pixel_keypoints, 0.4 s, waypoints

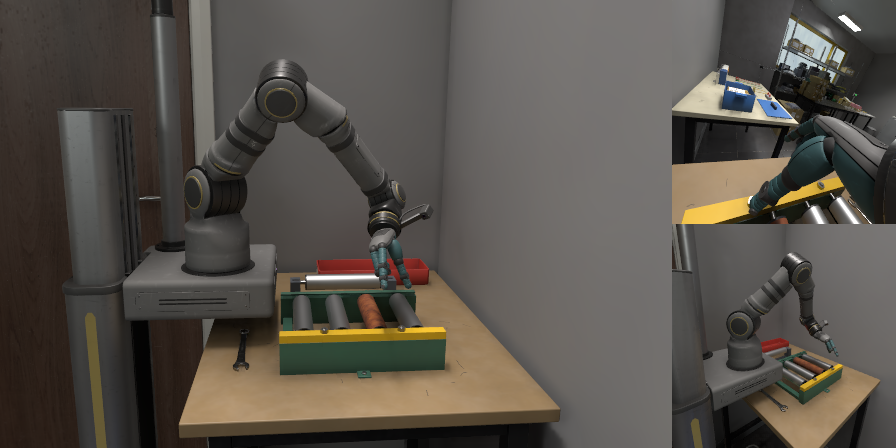R 106 105 964, 27 92 -29, -56 -9 -83, 56, tips 13 -9 104, 13 84 105, 5 37 63. Base. Camera 465, 1 -98 -21

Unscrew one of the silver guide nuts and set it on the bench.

R550503495572599486548602521t500512494i501480486m500500500 B500500500
